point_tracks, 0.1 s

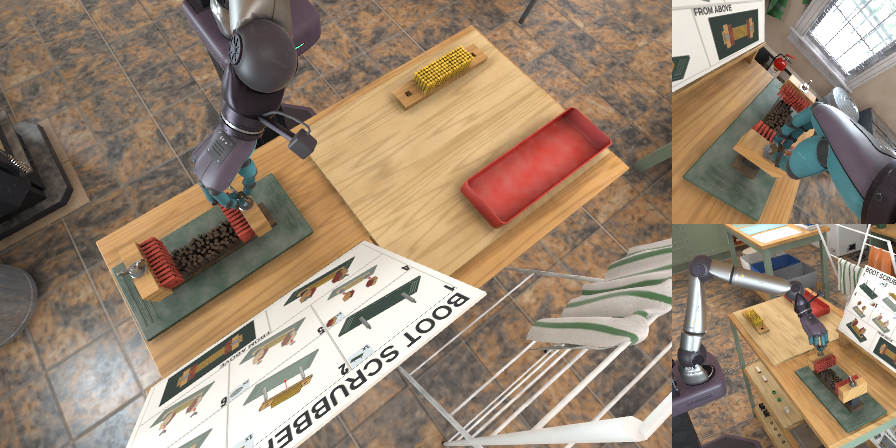R -163 -50 548, -1 32 95, -75 62 -22, 8, tips 15 34 124, 24 56 125, 6 57 126, -9 41 58, -21 40 52. Base. Camera 660, 1 -32 -95
0: (216.0, 157.9, 0.435)
1: (246.2, 188.9, 0.552)
2: (233.0, 198.8, 0.545)
3: (0.015, 0.034, 0.124)
4: (0.024, 0.056, 0.125)
5: (0.006, 0.057, 0.126)
6: (-0.009, 0.041, 0.058)
7: (-0.021, 0.040, 0.052)
base: (0.000, 0.000, 0.000)

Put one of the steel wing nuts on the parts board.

0: (224.4, 143.3, 0.426)
1: (251.4, 179.2, 0.542)
2: (241.8, 186.4, 0.538)
3: (0.017, 0.049, 0.120)
4: (0.023, 0.049, 0.122)
5: (0.006, 0.048, 0.122)
6: (-0.010, 0.042, 0.056)
